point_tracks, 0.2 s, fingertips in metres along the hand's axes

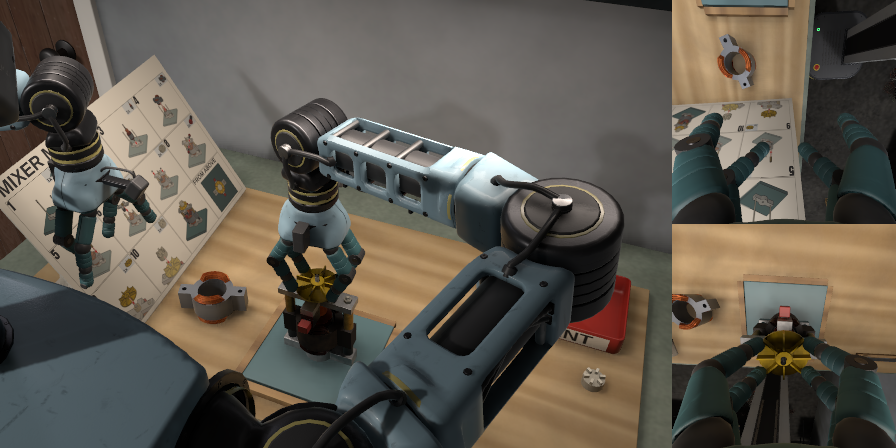R -25 72 862, 1 77 64, 94 21 -27, 38, tips 19 -27 131, 19 27 131, -19 27 131, -19 -28 131. L -306 26 870, 2 77 63, -39 59 -71, 112, tips 19 64 132, 19 -71 129, -19 -24 131, -19 24 131. Base. Camera 780, -1 -77 -64
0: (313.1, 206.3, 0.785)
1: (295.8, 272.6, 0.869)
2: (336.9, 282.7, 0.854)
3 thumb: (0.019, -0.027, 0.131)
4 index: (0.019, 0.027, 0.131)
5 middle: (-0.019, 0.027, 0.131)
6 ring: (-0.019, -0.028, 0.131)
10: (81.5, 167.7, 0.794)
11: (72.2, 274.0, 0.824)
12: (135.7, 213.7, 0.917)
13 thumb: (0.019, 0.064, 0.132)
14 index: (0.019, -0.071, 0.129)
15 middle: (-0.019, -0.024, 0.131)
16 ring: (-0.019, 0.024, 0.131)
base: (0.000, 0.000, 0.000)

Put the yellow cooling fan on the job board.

0: (312.9, 203.9, 0.783)
1: (300.8, 271.8, 0.865)
2: (331.4, 279.3, 0.854)
3 thumb: (0.019, -0.020, 0.130)
4 index: (0.019, 0.017, 0.128)
5 middle: (-0.019, 0.016, 0.128)
6 ring: (-0.019, -0.016, 0.128)
10: (81.7, 167.7, 0.794)
11: (72.3, 274.0, 0.824)
12: (135.8, 213.6, 0.917)
13 thumb: (0.019, 0.064, 0.131)
15 middle: (-0.019, -0.024, 0.132)
